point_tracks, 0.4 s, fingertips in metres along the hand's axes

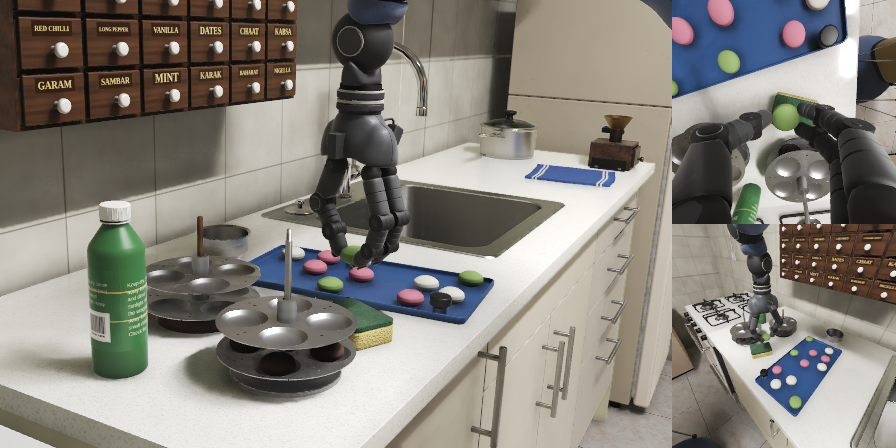R 24 29 1021, -3 97 26, 72 20 -67, 30, tips 0 -27 176, 15 26 178, -15 25 178. Camera 1307, 4 -97 -25
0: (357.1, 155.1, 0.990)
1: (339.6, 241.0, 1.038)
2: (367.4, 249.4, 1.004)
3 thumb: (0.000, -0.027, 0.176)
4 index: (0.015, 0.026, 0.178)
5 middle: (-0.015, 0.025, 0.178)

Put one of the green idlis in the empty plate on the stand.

0: (343.2, 160.6, 0.899)
1: (329.3, 256.1, 0.941)
2: (350.3, 262.9, 0.918)
3 thumb: (0.000, -0.020, 0.174)
4 index: (0.015, 0.020, 0.177)
5 middle: (-0.015, 0.020, 0.177)
